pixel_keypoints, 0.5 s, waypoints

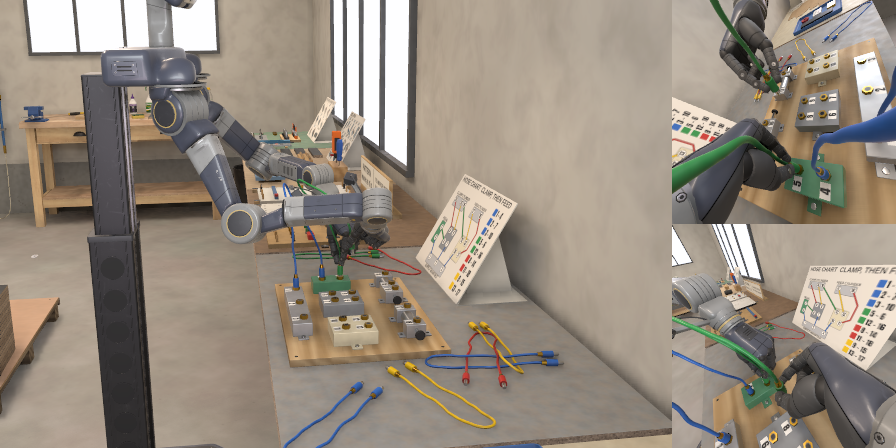R 42 44 1831, -55 56 62, 64 -19 74, 2, tips 11 35 124, 16 58 126, 7 45 63, -11 43 55, -22 42 51. L 10 95 1952, -4 98 19, -69 -17 70, 0, tips 15 -37 124, 16 -55 126, 6 -44 71, -10 -40 63, -21 -39 57. Base. Camera 1524, -1 -97 -25

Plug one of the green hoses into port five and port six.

R544484500514525502517524499t503517494i503483494m500500500r501500500l500500500 L505495504t501486495i502515495m500500495r500500495l500499497 B500500500
